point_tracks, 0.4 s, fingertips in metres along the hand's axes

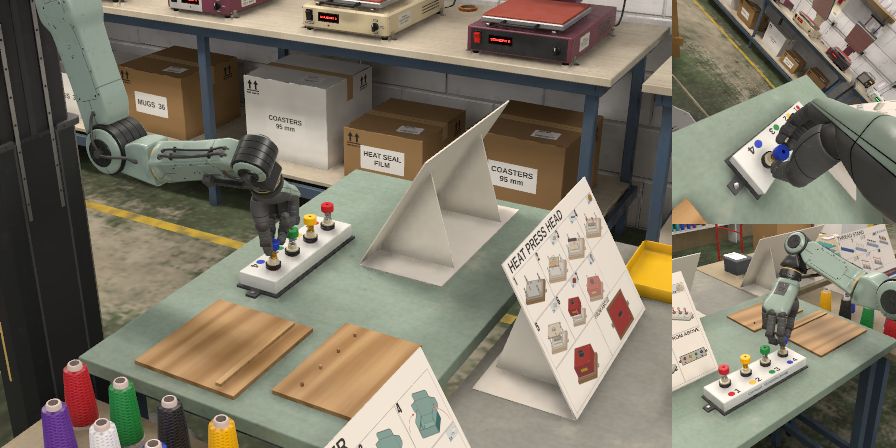R -128 35 1979, 2 90 43, 25 -42 87, 30, tips 19 32 148, 31 81 150, 8 81 149, -14 49 79. Base. Camera 988, -2 -90 -43
0: (268.0, 185.4, 1.927)
1: (267.1, 245.8, 1.957)
2: (274.7, 234.9, 2.001)
3 thumb: (0.019, 0.032, 0.148)
4 index: (0.031, 0.081, 0.150)
5 middle: (0.008, 0.081, 0.149)
6 ring: (-0.014, 0.049, 0.079)
base: (0.000, 0.000, 0.000)

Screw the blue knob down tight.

0: (268.3, 185.2, 1.927)
1: (267.9, 244.8, 1.960)
2: (274.6, 235.6, 1.997)
3 thumb: (0.019, 0.036, 0.148)
4 index: (0.031, 0.076, 0.150)
5 middle: (0.009, 0.077, 0.149)
